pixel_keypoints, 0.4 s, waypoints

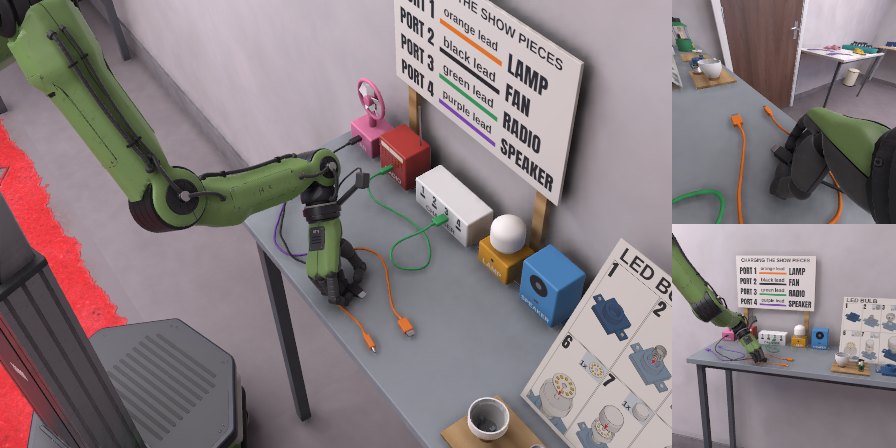R 34 117 1421, 50 70 51, -39 70 -60, 14, tips 18 26 106, 17 67 107, 6 43 74, -10 40 66. Base. Camera 1127, -8 -67 -74

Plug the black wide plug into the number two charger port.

R483529500521593499516610502t500504500i501494500m500501501r500500499 B500500500
